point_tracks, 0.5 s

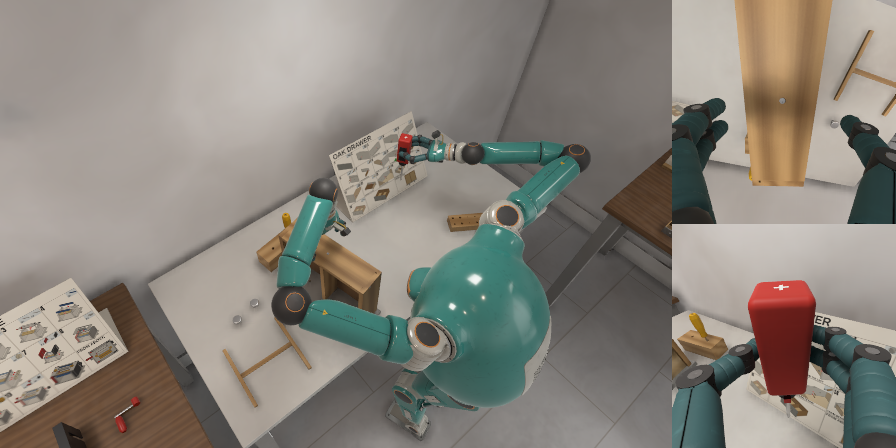R 245 -266 1527, -89 -14 43, 37 -75 54, 35, tips 0 -26 144, 12 26 147, -12 26 146. L -28 58 1291, 1 60 80, -64 62 -46, 110, tips 0 64 146, 12 -63 147, -12 -63 147. Base. Camera 1403, -2 -60 -80
0: (437.7, 150.4, 1.476)
1: (401.8, 153.3, 1.512)
2: (406.3, 143.1, 1.542)
3: (0.000, -0.026, 0.144)
4: (0.012, 0.026, 0.147)
5: (-0.012, 0.026, 0.146)
10: (324.1, 217.9, 1.195)
11: (311.1, 256.5, 1.261)
12: (339.3, 228.7, 1.320)
13: (0.000, 0.064, 0.146)
14: (0.012, -0.063, 0.147)
15: (-0.012, -0.063, 0.147)
base: (0.000, 0.000, 0.000)

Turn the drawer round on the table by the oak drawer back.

0: (437.8, 150.3, 1.476)
1: (402.5, 151.8, 1.516)
2: (405.7, 144.3, 1.538)
3: (0.000, 0.016, 0.121)
4: (0.012, -0.010, 0.131)
5: (-0.012, -0.012, 0.127)
10: (325.9, 225.4, 1.225)
11: (314.7, 261.5, 1.294)
12: (339.2, 236.5, 1.348)
13: (0.000, 0.059, 0.146)
14: (0.012, -0.059, 0.148)
15: (-0.012, -0.058, 0.147)
